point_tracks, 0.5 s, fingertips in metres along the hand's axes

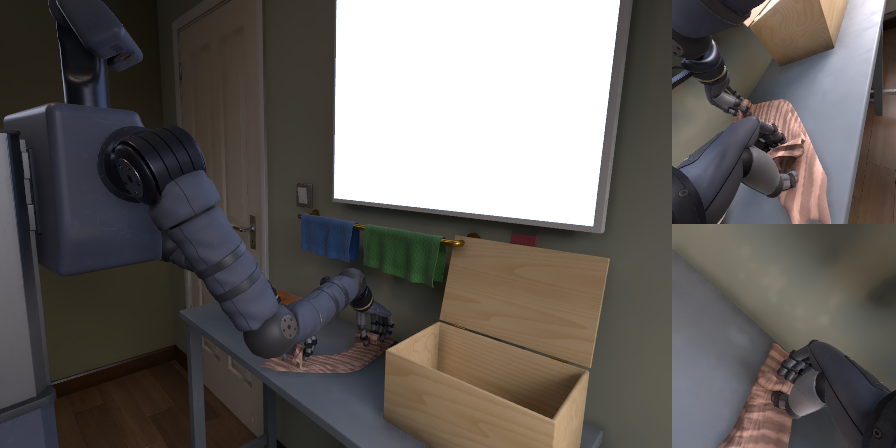R 94 320 1072, 1 98 18, 64 -15 76, 24, tips 15 27 124, 21 66 126, 4 66 126, -13 67 121, -28 69 109. L -105 335 979, 2 99 15, -100 3 -1, 36, tips 15 -21 124, 21 -72 125, 4 -72 125, -13 -73 122, -27 -75 109. Camera 506, 1 -99 -15
0: (369.1, 296.7, 1.050)
1: (364.1, 340.3, 1.055)
2: (373.1, 334.5, 1.089)
3 thumb: (0.015, 0.027, 0.124)
4 index: (0.021, 0.066, 0.126)
5 middle: (0.004, 0.066, 0.126)
6 ring: (-0.013, 0.067, 0.121)
7 little: (-0.028, 0.069, 0.109)
10: (291.8, 309.4, 0.961)
11: (282.8, 354.6, 0.979)
12: (304.7, 353.9, 0.980)
13 thumb: (0.015, -0.021, 0.124)
14 index: (0.021, -0.072, 0.125)
15 middle: (0.004, -0.072, 0.125)
16 ring: (-0.013, -0.073, 0.122)
17 little: (-0.027, -0.075, 0.109)

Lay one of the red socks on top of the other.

0: (370.0, 296.4, 1.053)
1: (364.0, 340.5, 1.055)
2: (374.9, 333.5, 1.096)
3 thumb: (0.015, 0.022, 0.124)
4 index: (0.021, 0.071, 0.126)
5 middle: (0.004, 0.071, 0.126)
6 ring: (-0.013, 0.072, 0.121)
7 little: (-0.028, 0.073, 0.109)
10: (289.1, 309.3, 0.961)
11: (277.0, 354.5, 0.979)
12: (305.1, 353.6, 0.980)
13 thumb: (0.015, -0.012, 0.124)
14 index: (0.021, -0.081, 0.125)
15 middle: (0.004, -0.081, 0.125)
16 ring: (-0.013, -0.082, 0.122)
17 little: (-0.027, -0.084, 0.109)
